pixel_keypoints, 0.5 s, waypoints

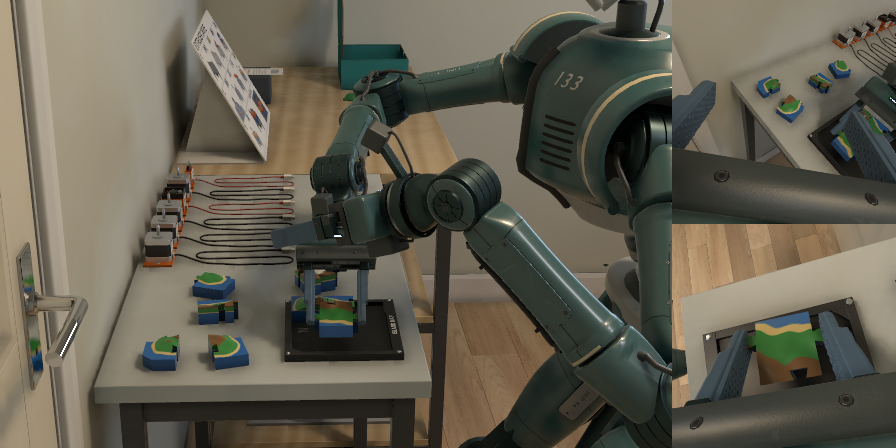R 0 125 1421, 0 93 -36, -100 0 0, 58. L -21 5 1194, -72 17 67, 65 -18 74, 110. Base. Camera 673, 0 -94 -35

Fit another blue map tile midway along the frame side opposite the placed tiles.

R503523501531645502481646500 L560477500
